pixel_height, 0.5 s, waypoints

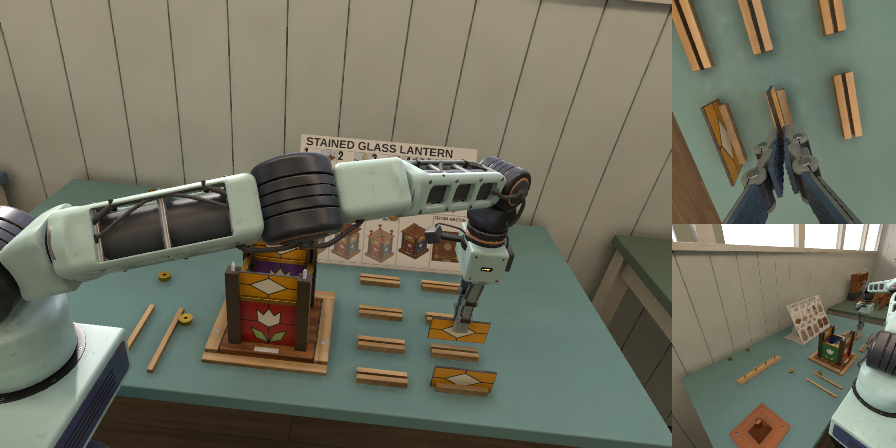R 275 571 641, 1 100 0, 6 0 100, 3. Base. Camera 657, 4 51 86, 100 -8 0

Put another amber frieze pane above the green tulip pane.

R400258203500437501497
